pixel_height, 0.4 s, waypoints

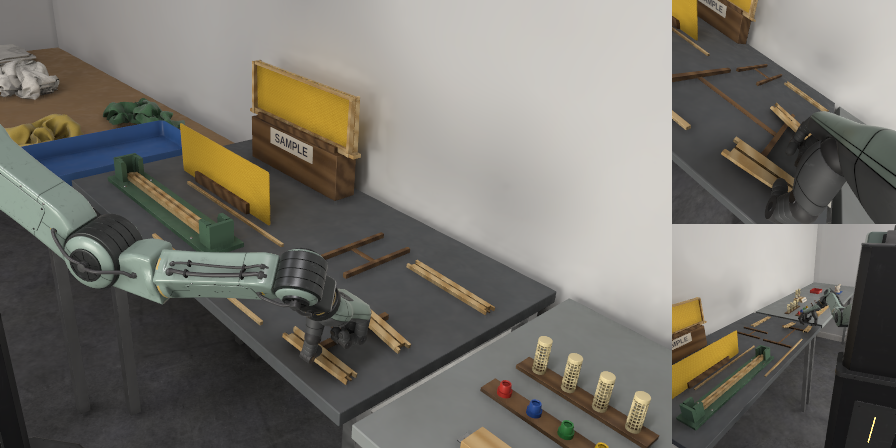R 18 746 968, -9 99 10, 67 -1 74, 26, tips 22 25 128, 22 87 130, 8 52 89, -13 48 80. Base. Camera 779, 2 46 89, 100 -4 0

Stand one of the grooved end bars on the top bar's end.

R325362003500500499499t500501501i500500500m500500500r501500500 B500500500
